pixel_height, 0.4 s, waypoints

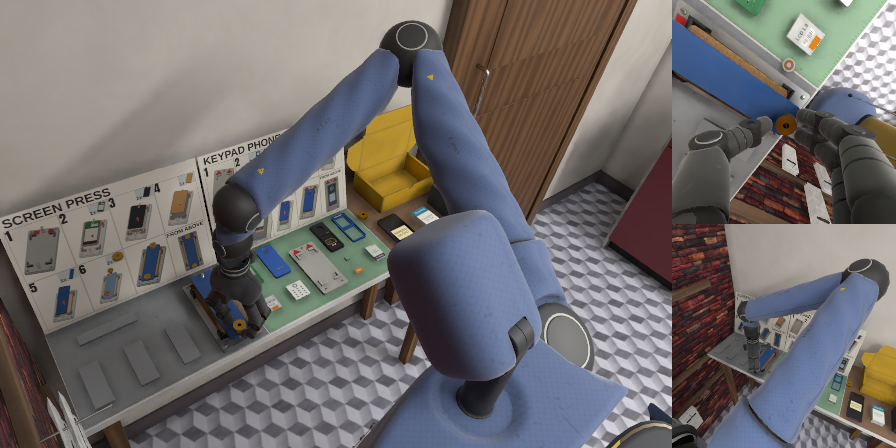R -128 990 710, 0 100 0, 93 0 -38, 30, tips 0 -27 176, 15 25 178, -15 25 178. Base. Camera 1057, 6 69 73, 100 -9 0

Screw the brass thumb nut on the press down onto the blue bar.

R237322067500411500499t500500500i500499500m500500500 B500500500
